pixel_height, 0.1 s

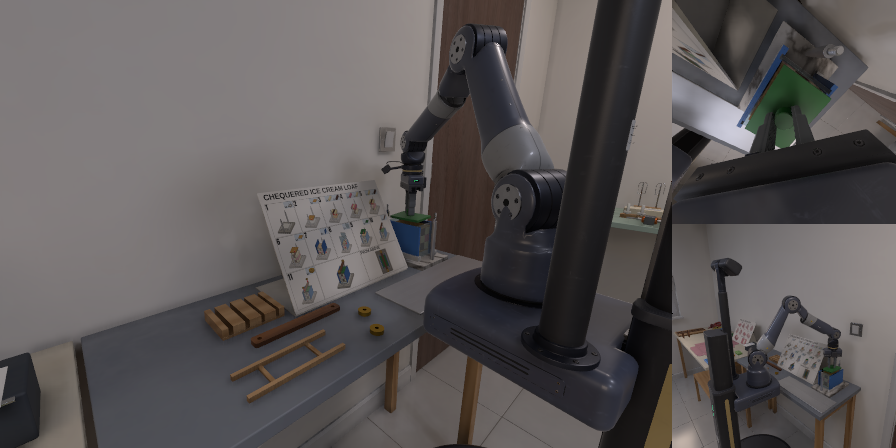R 248 223 1037, 0 100 -1, -4 1 100, 25. Base. Camera 385, 0 25 97, 100 0 0

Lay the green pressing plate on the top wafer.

R408213152500500500475 B500500500
